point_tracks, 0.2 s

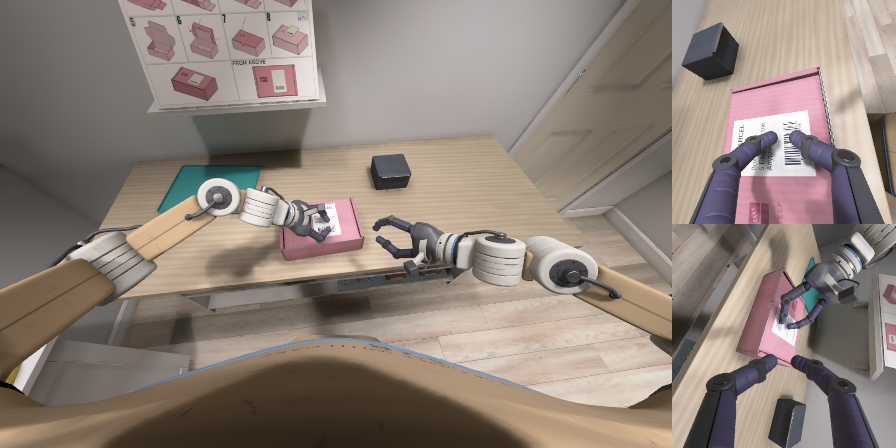R 105 24 535, -66 -14 73, -28 -86 -42, 15, tips 0 -16 146, 0 16 147. L -27 2 648, 55 15 82, 16 95 -27, 13, tips 0 14 145, 0 -15 147. Base. Head 0 56. Camera 1471, 0 -56 -83
0: (427.5, 243.7, 0.447)
1: (380.2, 239.2, 0.542)
2: (377.4, 227.0, 0.527)
3: (0.000, -0.016, 0.146)
4: (0.000, 0.016, 0.147)
10: (297.2, 216.5, 0.549)
11: (326.6, 228.9, 0.644)
12: (324.9, 218.3, 0.652)
13: (0.000, 0.014, 0.145)
14: (0.000, -0.015, 0.147)
base: (0.000, 0.000, 0.000)
head: (0.002, 0.978)

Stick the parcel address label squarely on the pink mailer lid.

0: (427.5, 243.9, 0.447)
1: (380.2, 239.3, 0.542)
2: (377.4, 227.1, 0.527)
4: (0.000, 0.015, 0.147)
10: (297.2, 218.8, 0.556)
11: (326.3, 231.1, 0.650)
12: (324.6, 219.9, 0.660)
13: (0.000, 0.016, 0.146)
base: (0.000, 0.000, -0.001)
